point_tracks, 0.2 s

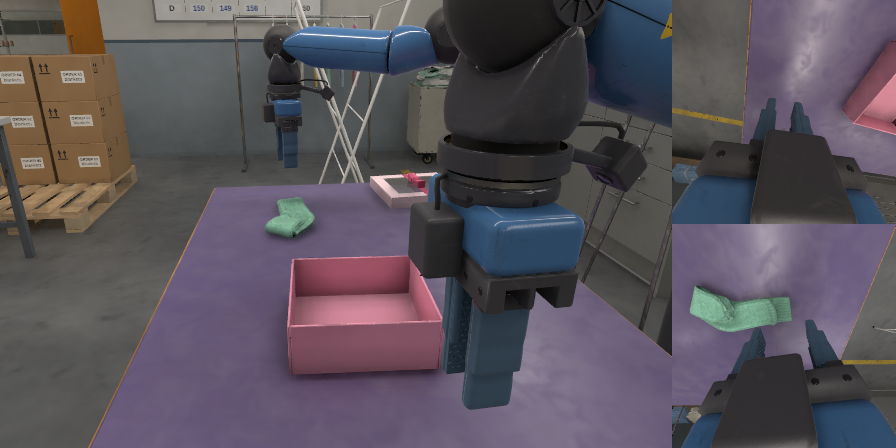R -103 -139 1004, 0 93 36, -29 -35 89, 60. L 91 96 314, 0 93 36, -16 -35 92, 24. Base. Camera 340, -1 -93 -36
0: (283.9, 98.6, 0.961)
1: (290.0, 161.5, 0.969)
2: (282.6, 153.0, 1.040)
10: (495.8, 194.9, 0.271)
11: (460.5, 348.9, 0.334)
12: (489.5, 391.7, 0.294)
base: (0.000, 0.000, 0.000)

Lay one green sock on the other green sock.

0: (283.5, 99.1, 0.963)
1: (289.7, 161.9, 0.970)
2: (282.4, 153.5, 1.041)
10: (493.5, 193.7, 0.272)
11: (459.1, 347.6, 0.335)
12: (487.7, 389.9, 0.295)
